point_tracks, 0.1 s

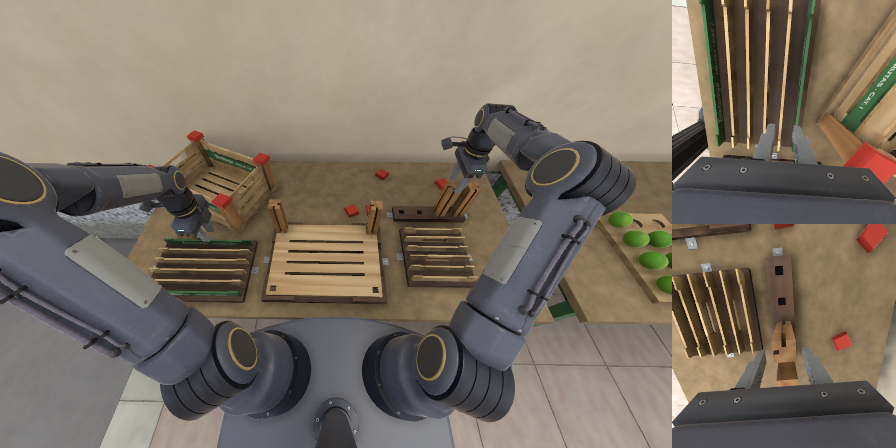R 394 -136 773, 0 56 83, 2 -83 56, 52. L -392 29 720, 0 56 83, 2 -83 56, 24. Base. Camera 746, 0 -56 -83
0: (473.2, 151.8, 0.674)
1: (458.2, 189.6, 0.753)
2: (452.4, 173.6, 0.793)
10: (185.6, 208.5, 0.620)
11: (208.5, 226.5, 0.732)
12: (203.9, 238.8, 0.707)
base: (0.000, 0.000, 0.000)

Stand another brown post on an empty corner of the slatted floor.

0: (467.5, 161.2, 0.703)
1: (453.6, 196.7, 0.782)
2: (448.3, 180.9, 0.822)
10: (185.6, 208.5, 0.620)
11: (208.6, 226.4, 0.732)
12: (203.9, 238.8, 0.708)
